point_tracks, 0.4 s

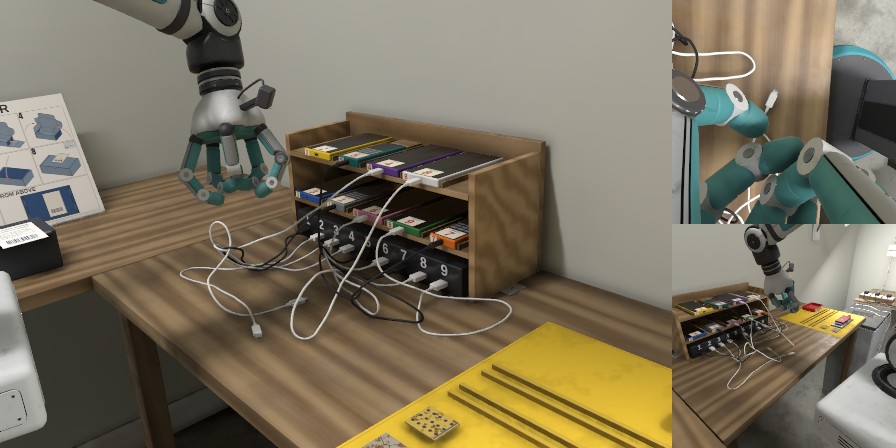R -129 -31 895, 18 98 -3, -96 18 23, 34, tips 0 -30 133, -20 7 93, 18 24 133, 15 1 117, 11 -9 118. Base. Camera 459, -7 -94 -34
0: (224.6, 114.0, 0.898)
1: (258.3, 196.6, 0.889)
2: (221.8, 204.1, 0.901)
3: (0.000, -0.030, 0.133)
4: (-0.020, 0.007, 0.093)
5: (0.018, 0.024, 0.133)
6: (0.015, 0.001, 0.117)
7: (0.011, -0.009, 0.118)
base: (0.000, 0.000, 0.000)

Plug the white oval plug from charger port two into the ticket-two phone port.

0: (224.5, 114.0, 0.898)
1: (255.7, 197.1, 0.890)
2: (224.2, 203.5, 0.900)
3: (0.000, -0.030, 0.132)
4: (-0.021, 0.006, 0.094)
5: (0.009, 0.012, 0.127)
6: (0.013, -0.012, 0.106)
7: (0.017, 0.003, 0.105)
